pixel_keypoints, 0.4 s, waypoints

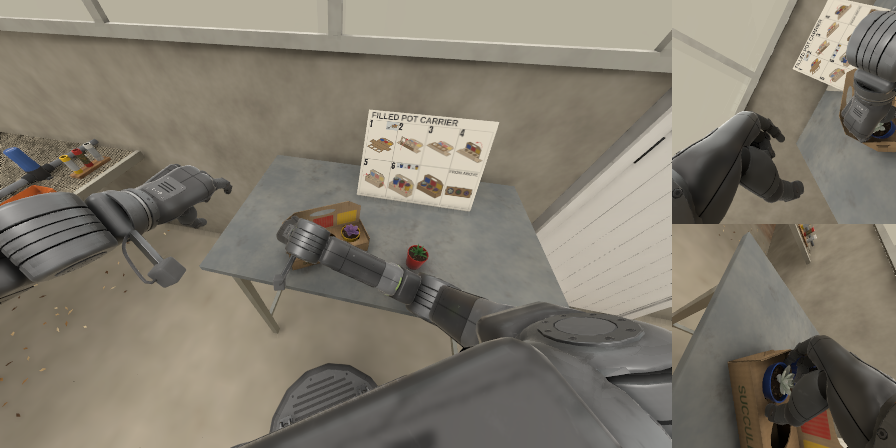R -99 59 649, 25 30 92, -83 -43 36, 41, tips 15 9 125, 15 86 126, 6 44 68, -10 42 59, -22 40 54. L -239 -37 441, -12 14 98, -55 82 -18, 42, tips 15 -8 125, 15 -85 125, 6 -44 74, -10 -40 66, -21 -39 60. Base. Head -19 49. Camera 596, 0 -65 -76

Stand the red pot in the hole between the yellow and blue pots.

R444502432474529440455512447t500499500i500500500m500499505r500499506l500499505 L344443501367492499389450502t500500500i500500500m500500499r500500500l500500500 B500500500
